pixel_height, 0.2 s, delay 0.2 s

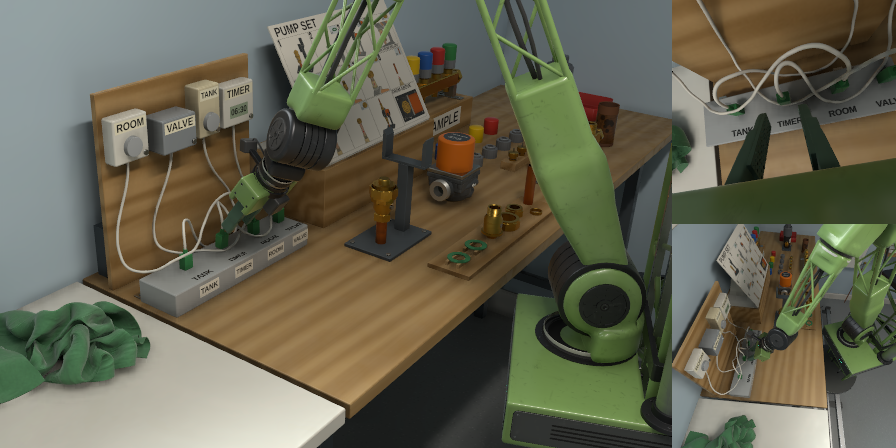R -162 647 1367, -49 79 35, 58 0 82, 37. Base. Camera 756, 1 42 91, 100 -3 0

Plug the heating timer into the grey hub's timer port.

R247203158498501498515 B500500500
